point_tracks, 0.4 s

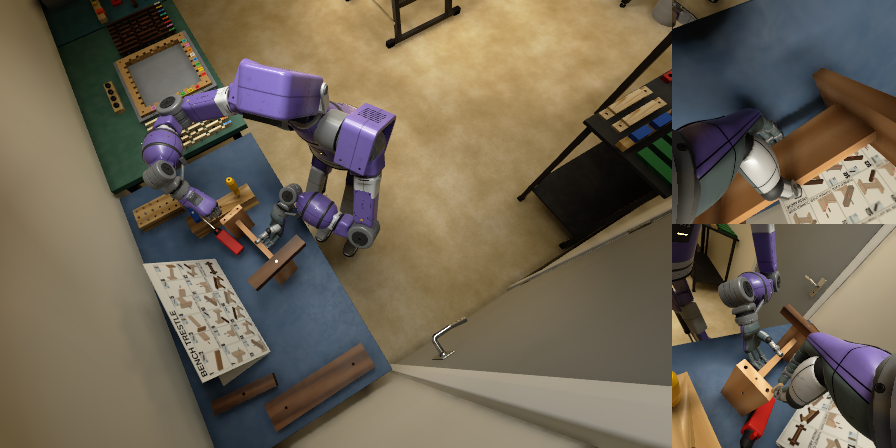R -412 -39 1204, 6 36 93, 87 45 -23, 0, tips 15 38 124, 16 57 125, 6 45 65, -10 42 58. L -276 75 1300, -70 68 -21, -8 -37 -93, 63, tips 15 -9 124, 21 -87 126, 4 -87 125, -13 -87 122. Base. Camera 2111, -6 -36 -93
0: (199.8, 196.3, 1.092)
1: (212.0, 210.2, 1.206)
2: (216.6, 212.7, 1.201)
3: (0.015, 0.038, 0.124)
4: (0.016, 0.057, 0.125)
5: (0.006, 0.045, 0.065)
6: (-0.010, 0.042, 0.058)
10: (283.8, 221.1, 1.326)
11: (257.0, 239.7, 1.262)
12: (263.1, 246.9, 1.339)
13: (0.015, -0.009, 0.124)
14: (0.021, -0.087, 0.126)
15: (0.004, -0.087, 0.125)
16: (-0.013, -0.087, 0.122)
base: (0.000, 0.000, 0.000)

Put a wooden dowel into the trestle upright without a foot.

0: (204.6, 198.9, 1.105)
1: (216.2, 212.4, 1.219)
2: (220.8, 215.0, 1.215)
3: (0.016, 0.042, 0.122)
4: (0.017, 0.052, 0.123)
6: (-0.010, 0.041, 0.058)
10: (283.8, 221.0, 1.326)
11: (257.5, 240.2, 1.268)
12: (262.6, 246.1, 1.331)
13: (0.019, -0.063, 0.106)
14: (0.020, -0.053, 0.120)
15: (0.005, -0.068, 0.122)
16: (-0.012, -0.078, 0.121)
